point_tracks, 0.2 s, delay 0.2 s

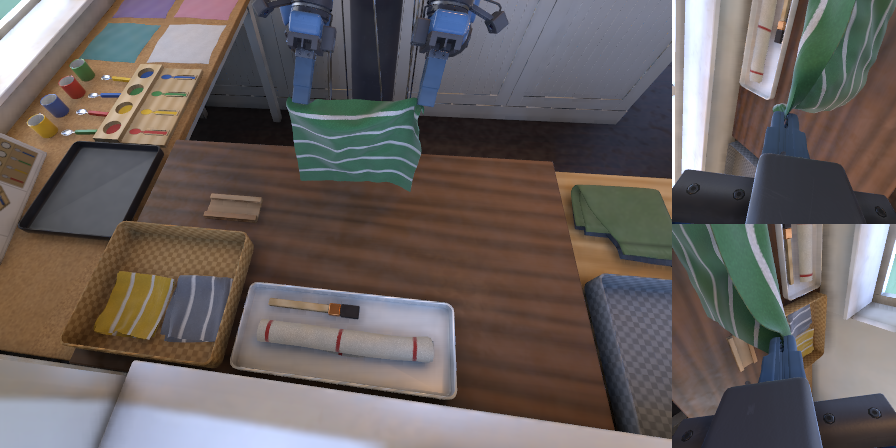R -62 -229 591, -15 92 37, -7 36 -93, 2. L 156 -217 569, -16 92 37, 7 -36 93, 2. Base. Camera 1540, -6 -49 -87
0: (308.8, 19.0, 0.547)
1: (301.5, 95.4, 0.601)
2: (299.5, 95.5, 0.581)
10: (444.7, 18.2, 0.525)
11: (424.1, 97.5, 0.580)
12: (426.5, 97.6, 0.559)
base: (0.000, 0.000, 0.000)

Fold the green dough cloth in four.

0: (310.3, 20.1, 0.546)
1: (302.6, 96.5, 0.600)
2: (300.8, 96.6, 0.581)
10: (446.4, 19.6, 0.525)
11: (425.5, 98.8, 0.579)
12: (427.7, 99.0, 0.560)
base: (-0.001, -0.002, -0.004)
